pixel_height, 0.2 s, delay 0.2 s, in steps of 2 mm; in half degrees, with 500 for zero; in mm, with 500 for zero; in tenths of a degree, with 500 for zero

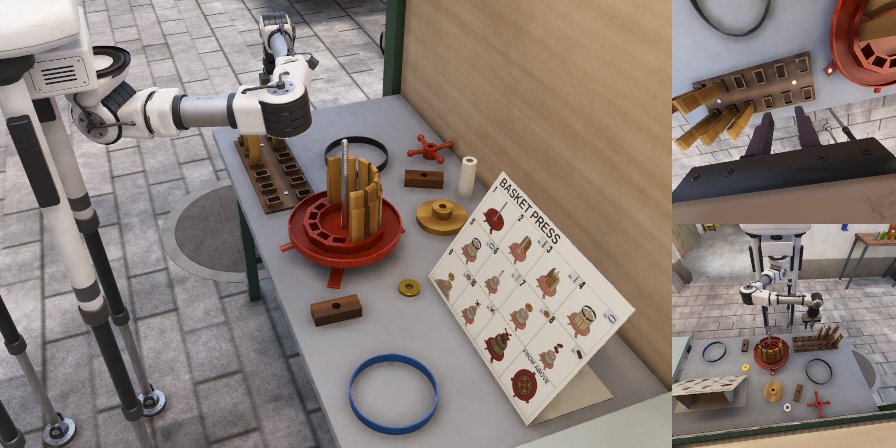R -144 823 1415, 0 100 0, 33 0 -95, 30. Base. Camera 1798, -1 64 77, 100 1 0

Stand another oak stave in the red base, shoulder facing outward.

R256100484500499501500
